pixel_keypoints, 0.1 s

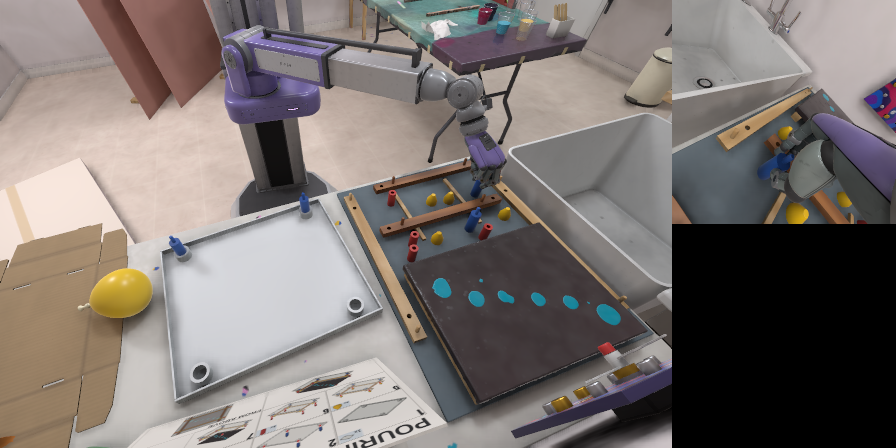R 383 -117 834, 3 64 76, 56 62 -55, 16, tips 15 32 121, 24 64 123, 6 63 123, -9 30 74, -17 31 65. Base. Camera 639, -3 -64 -76

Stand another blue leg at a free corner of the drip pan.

R659371486639425483646432493t502517494i499490498m500491497r500499496l501499496
